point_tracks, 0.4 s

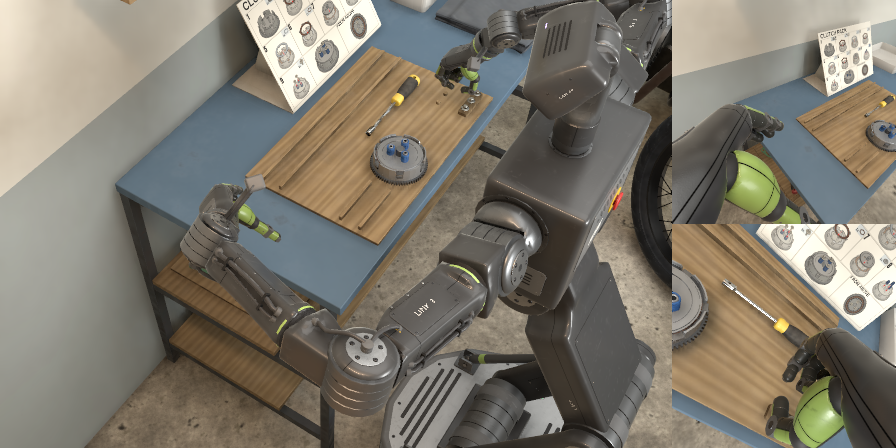R 283 -310 1936, 12 65 75, -83 -35 44, 8, tips 17 29 106, 18 61 107, 6 43 74, -10 40 66, -21 39 59. L -137 -17 1394, 50 18 85, 61 63 -49, 96, tips 15 12 123, 21 -106 124, 4 -106 125, -13 -107 122, -28 -104 102. Base. Camera 1434, 1 -63 -78
0: (455.8, 48.4, 1.847)
1: (461.7, 91.8, 1.930)
2: (451.0, 88.4, 1.943)
3: (0.017, 0.029, 0.106)
4: (0.018, 0.061, 0.107)
5: (0.006, 0.043, 0.074)
6: (-0.010, 0.040, 0.066)
7: (-0.021, 0.039, 0.059)
10: (208.5, 198.1, 1.292)
11: (273.1, 234.8, 1.365)
12: (234.5, 191.8, 1.422)
13: (0.015, 0.012, 0.123)
14: (0.021, -0.106, 0.124)
15: (0.004, -0.106, 0.125)
16: (-0.013, -0.107, 0.122)
17: (-0.028, -0.104, 0.102)
base: (0.000, 0.000, 0.000)

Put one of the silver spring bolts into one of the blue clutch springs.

0: (465.4, 46.3, 1.883)
1: (473.5, 86.5, 1.971)
2: (464.8, 82.1, 1.985)
3: (0.017, 0.031, 0.107)
4: (0.018, 0.063, 0.108)
5: (0.007, 0.043, 0.075)
6: (-0.010, 0.041, 0.066)
7: (-0.021, 0.038, 0.059)
10: (208.3, 198.2, 1.292)
11: (273.0, 234.8, 1.366)
12: (234.4, 191.7, 1.422)
